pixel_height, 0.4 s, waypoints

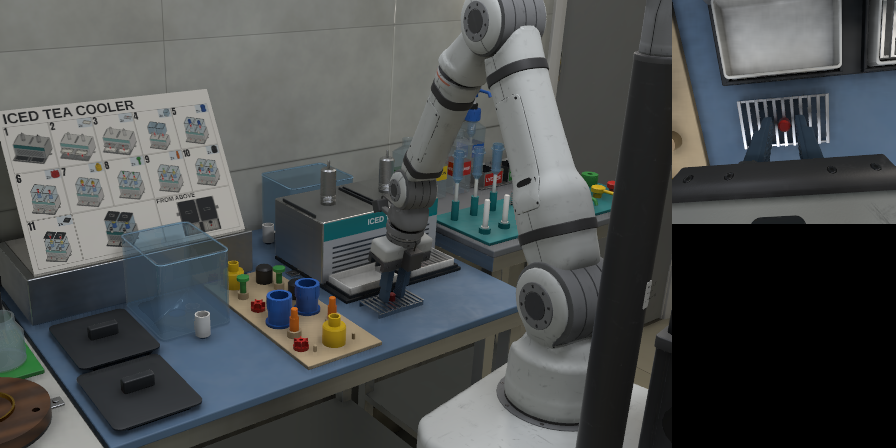R 121 663 1397, -11 98 16, 82 0 58, 26. Camera 691, 1 35 94, 100 -2 0

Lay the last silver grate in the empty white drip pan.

R392292028500500500495
